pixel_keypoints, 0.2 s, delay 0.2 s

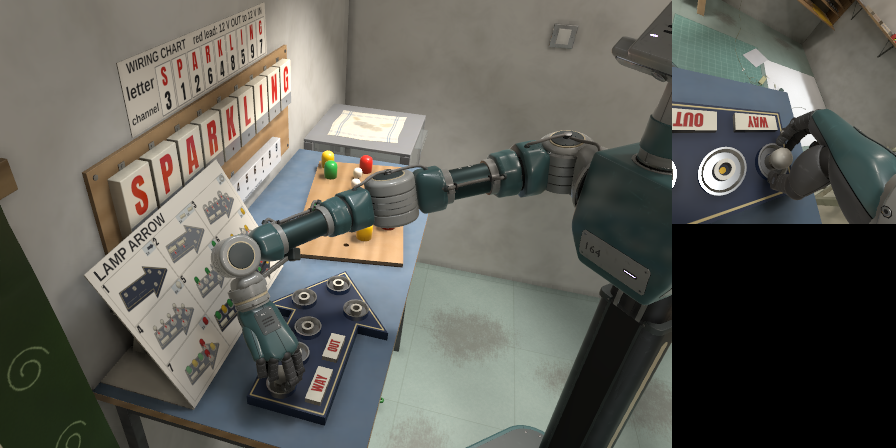R -96 259 872, -3 84 55, 62 44 -65, 35, tips 15 22 124, 24 72 126, 6 72 126, -10 40 66, -21 39 59. Base. Camera 758, 3 -83 -55

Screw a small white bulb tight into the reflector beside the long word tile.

R442644500442711491447727510t500512500i500487500m500491500r500500499l500500500 B500500500
